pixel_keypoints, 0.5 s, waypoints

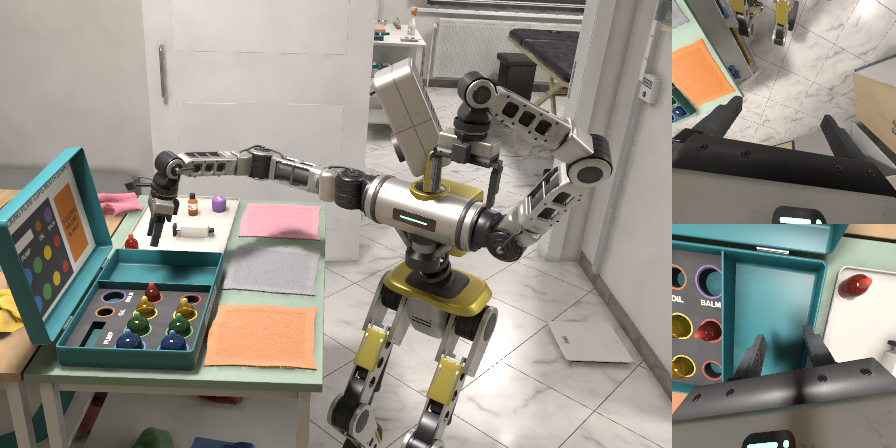R -489 34 1797, -30 89 34, -35 -43 83, 52. L 252 -61 1342, -5 90 43, 82 28 -49, 110. Base. Camera 955, 5 -90 -43

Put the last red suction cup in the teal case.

R306440558293504558296487558 L632367500 B500500500
